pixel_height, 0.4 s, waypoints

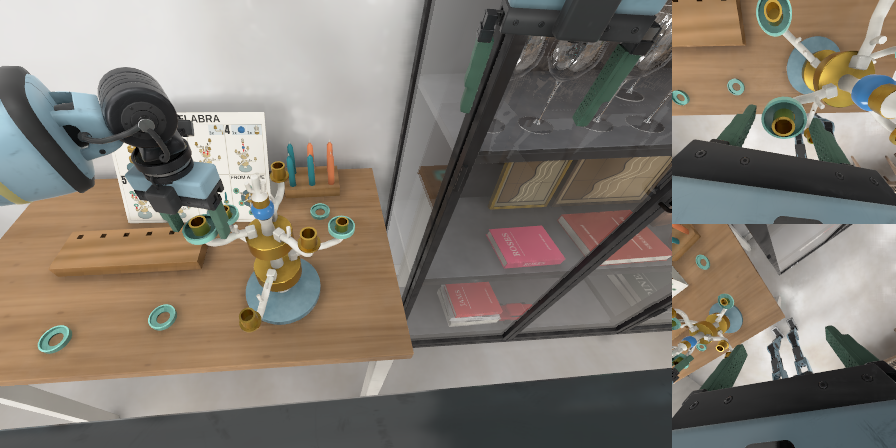R 209 166 318, 1 100 0, 97 -1 -25, 110. L -226 382 326, 0 100 -1, 98 0 -18, 75. Base. Camera 668, 0 75 66, 100 0 0

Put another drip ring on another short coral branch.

L188211322 B500500500
